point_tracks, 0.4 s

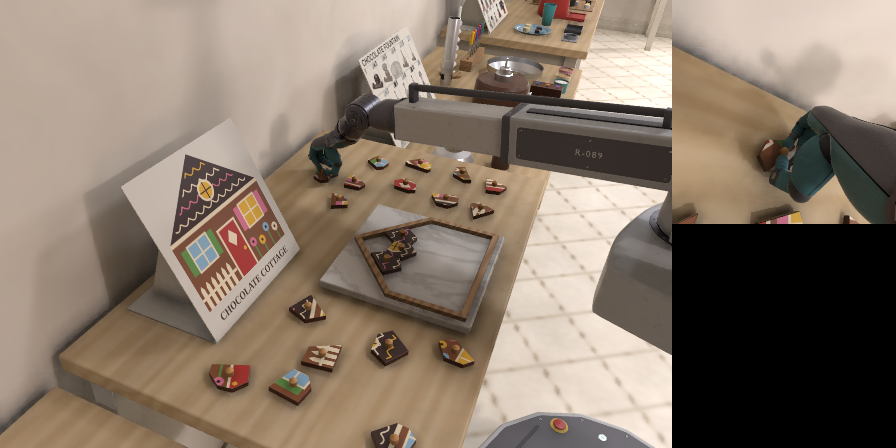R -30 -125 1479, -4 83 55, -67 -43 60, 0, tips 18 34 104, 19 59 104, 6 36 86, -8 32 78, -18 33 70. Base. Camera 721, 4 -83 -55
0: (324.3, 129.5, 1.413)
1: (325.7, 174.8, 1.473)
2: (320.5, 171.9, 1.485)
3: (0.018, 0.034, 0.104)
4: (0.019, 0.059, 0.104)
5: (0.006, 0.036, 0.086)
6: (-0.008, 0.032, 0.078)
7: (-0.018, 0.033, 0.070)
base: (0.000, 0.000, 0.000)

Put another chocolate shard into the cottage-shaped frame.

0: (324.4, 126.7, 1.408)
1: (325.9, 172.3, 1.468)
2: (320.6, 169.3, 1.480)
3: (0.018, 0.039, 0.101)
4: (0.020, 0.053, 0.101)
5: (0.006, 0.034, 0.082)
6: (-0.008, 0.031, 0.074)
7: (-0.017, 0.032, 0.066)
